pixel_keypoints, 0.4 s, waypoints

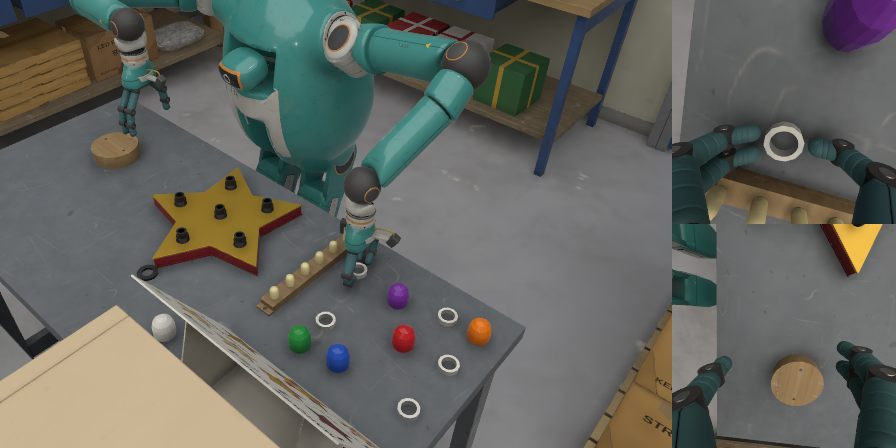R -463 -265 1512, -1 75 66, -48 57 -66, 115, tips 0 -67 145, 12 65 147, -12 66 147. L 47 101 1317, -1 74 67, -41 61 -68, 45, tips 0 32 129, 12 -30 130, -12 -31 130. Base. Camera 948, 1 -75 -66

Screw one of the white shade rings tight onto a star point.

R303272500332319502292359498t500501501i500500500m500499500 L522509502516582505526559497t500493500i500508500m500508500 B499500500
